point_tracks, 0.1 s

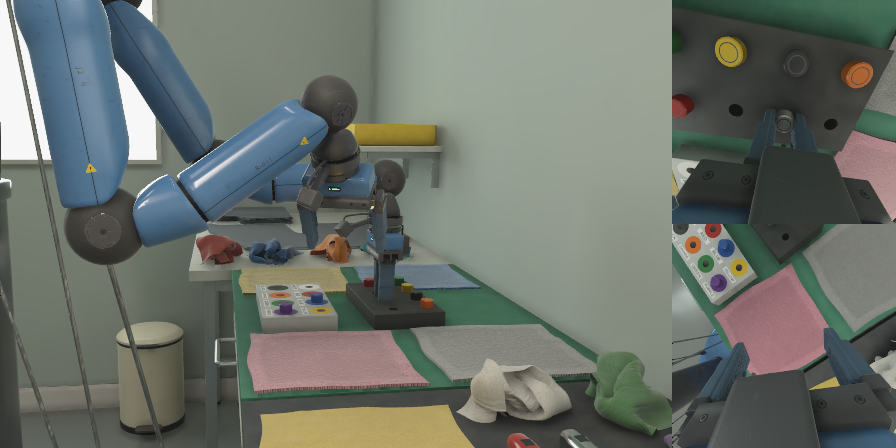R 15 24 1006, 11 80 58, 97 5 -25, 94. L 94 135 1321, -1 99 15, 19 15 -97, 23. Base. Camera 1181, 1 -99 -15
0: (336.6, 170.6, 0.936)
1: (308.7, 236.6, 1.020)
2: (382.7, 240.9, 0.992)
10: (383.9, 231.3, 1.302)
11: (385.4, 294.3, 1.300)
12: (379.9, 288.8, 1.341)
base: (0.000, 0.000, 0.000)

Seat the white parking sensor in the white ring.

0: (336.6, 170.7, 0.936)
1: (308.8, 236.7, 1.020)
2: (382.7, 241.0, 0.992)
10: (384.1, 224.3, 1.300)
11: (384.2, 285.9, 1.309)
12: (381.6, 283.5, 1.328)
